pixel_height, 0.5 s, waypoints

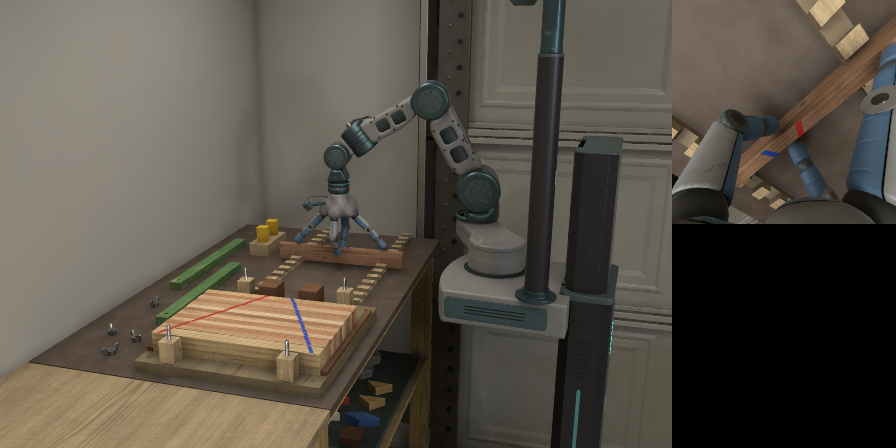R 2 626 1961, 1 100 0, 31 -1 95, 22, tips 0 -21 158, 124 0 138, 0 20 157, -124 0 138. Base. Camera 679, 0 27 96, 100 1 0

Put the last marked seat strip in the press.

R339246054500500500478t500509500i500500500m500492500r499500500
